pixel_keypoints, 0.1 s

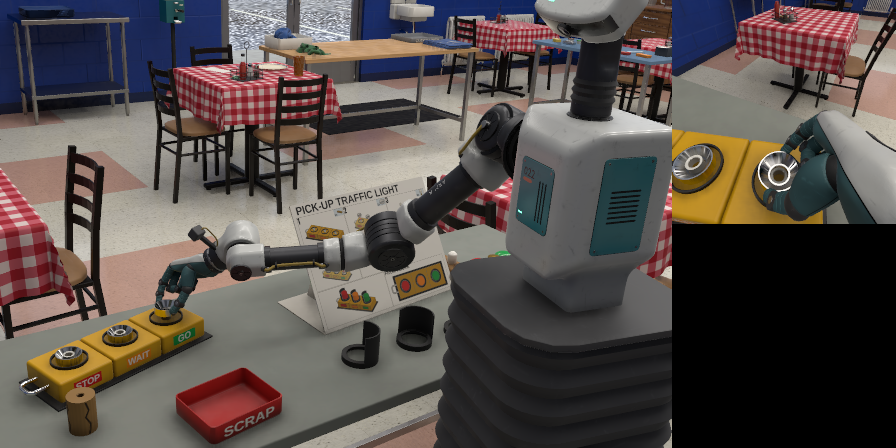R -367 172 1619, -46 88 -6, -67 -30 68, 28, tips 15 16 124, 15 74 125, 6 45 63, -10 42 56, -22 42 51. Base. Camera 854, 4 -93 -37

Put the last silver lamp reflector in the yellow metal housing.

R357547501335625504327616498t501515498i502485497m500500500r499500501l501499501 B500500500
